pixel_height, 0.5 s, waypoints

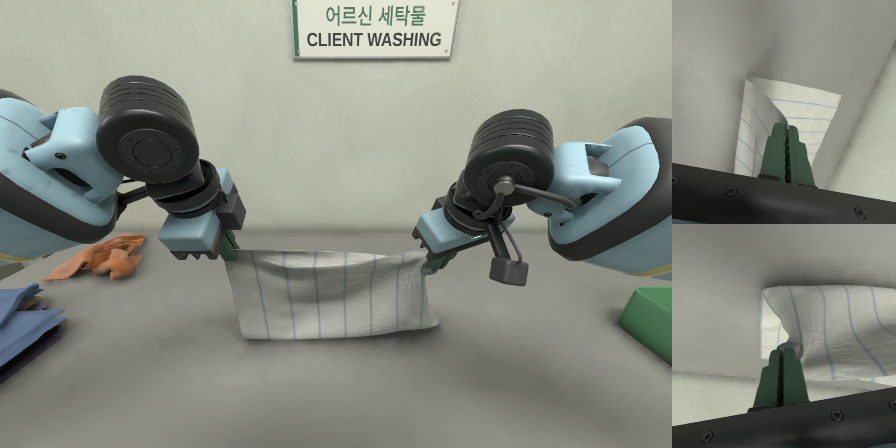R 165 224 349, 0 87 48, -94 16 -30, 2. L -164 198 338, 0 88 48, -1 -48 88, 2. Base. Head 0 24. Camera 413, 0 41 91, 100 0 0

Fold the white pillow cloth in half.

R445305141492500499500 L222299164492500501498 B500500500
